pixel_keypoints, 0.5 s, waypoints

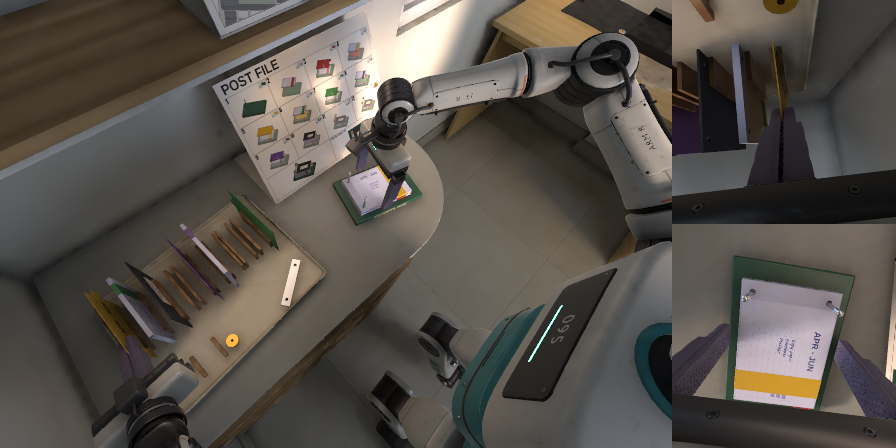R 94 -100 771, -4 45 89, -45 -81 38, 117. L -364 216 542, -66 -32 69, -68 64 -36, 1. Camera 1507, 5 -45 -89

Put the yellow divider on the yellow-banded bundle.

R542373372555457394512400388 L283773278265690318275677315
